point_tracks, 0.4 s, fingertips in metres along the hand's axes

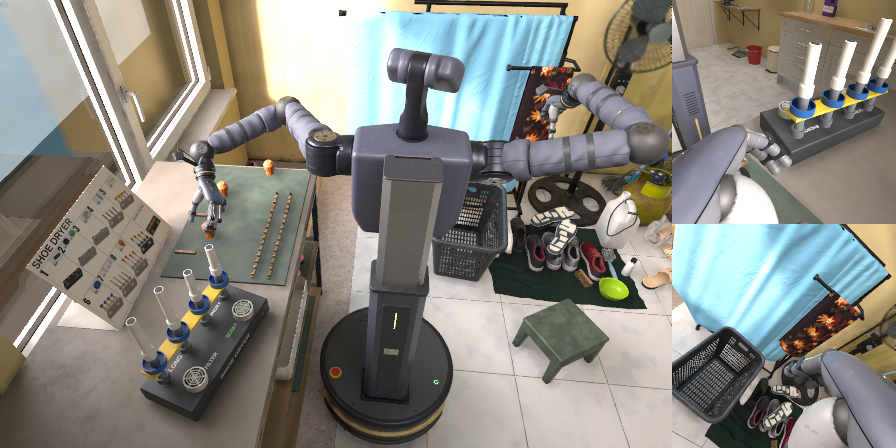R 691 -319 1482, 1 72 70, 11 -69 71, 96, tips 15 -12 123, 21 106 124, 4 106 125, -13 107 122, -28 104 102. L -409 -2 1362, -38 92 13, -80 -39 45, 55, tips 15 -11 124, 23 -82 125, 6 -82 125, -10 -40 66, -21 -39 59. Base. Camera 1113, -1 -72 -70
0: (558.5, 91.7, 1.398)
1: (550.4, 135.3, 1.440)
2: (542.5, 116.1, 1.523)
3 thumb: (0.015, -0.012, 0.123)
4 index: (0.021, 0.106, 0.124)
5 middle: (0.004, 0.106, 0.125)
6 ring: (-0.013, 0.107, 0.122)
7 little: (-0.028, 0.104, 0.102)
10: (212.5, 185.2, 1.347)
11: (190.6, 217.3, 1.379)
12: (207.2, 227.2, 1.345)
13 thumb: (0.015, -0.011, 0.124)
14 index: (0.023, -0.082, 0.125)
15 middle: (0.006, -0.082, 0.125)
16 ring: (-0.010, -0.040, 0.066)
17 little: (-0.021, -0.039, 0.059)
base: (0.000, 0.000, 0.000)

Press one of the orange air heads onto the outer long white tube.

0: (558.4, 92.0, 1.399)
1: (550.3, 135.5, 1.441)
2: (542.5, 116.3, 1.523)
10: (204.5, 180.7, 1.372)
11: (191.6, 211.4, 1.435)
12: (207.7, 221.1, 1.402)
13 thumb: (0.016, -0.012, 0.124)
16 ring: (-0.010, -0.041, 0.065)
